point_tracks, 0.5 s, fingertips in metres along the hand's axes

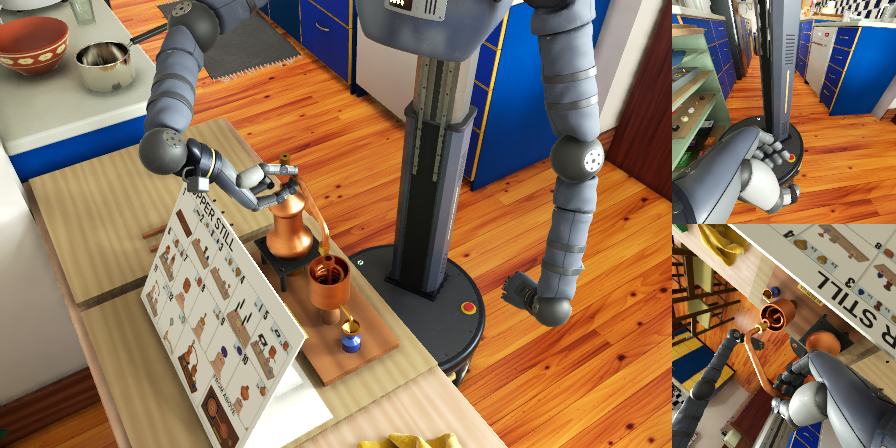R -77 -81 1024, 90 -32 30, 9 82 57, 6, tips 16 36 124, 24 57 126, 6 56 125, -10 43 56, -22 41 51. L 470 162 1415, 48 29 83, 65 52 -55, 37, tips 15 -21 124, 21 -72 126, 4 -73 125, -13 -73 121, -28 -75 109. Base. Camera 1758, 0 -72 -70
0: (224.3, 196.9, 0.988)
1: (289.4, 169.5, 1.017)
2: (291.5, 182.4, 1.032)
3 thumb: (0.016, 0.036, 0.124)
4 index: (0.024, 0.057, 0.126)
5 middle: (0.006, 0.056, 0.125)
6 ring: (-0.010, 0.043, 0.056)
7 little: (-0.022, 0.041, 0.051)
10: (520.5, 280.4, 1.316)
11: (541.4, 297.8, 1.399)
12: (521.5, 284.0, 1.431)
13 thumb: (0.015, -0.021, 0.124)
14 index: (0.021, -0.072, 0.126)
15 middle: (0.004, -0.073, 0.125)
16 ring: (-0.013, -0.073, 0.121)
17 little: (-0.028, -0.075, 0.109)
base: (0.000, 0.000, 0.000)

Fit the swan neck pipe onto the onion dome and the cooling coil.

0: (225.9, 201.6, 0.996)
1: (290.2, 174.8, 1.027)
2: (292.2, 184.9, 1.037)
3 thumb: (0.017, 0.057, 0.116)
4 index: (0.021, 0.043, 0.120)
5 middle: (0.005, 0.046, 0.120)
6 ring: (-0.010, 0.043, 0.055)
7 little: (-0.021, 0.041, 0.051)
10: (520.4, 280.4, 1.315)
11: (541.4, 297.9, 1.399)
12: (521.4, 284.0, 1.431)
13 thumb: (0.015, -0.020, 0.124)
14 index: (0.021, -0.073, 0.125)
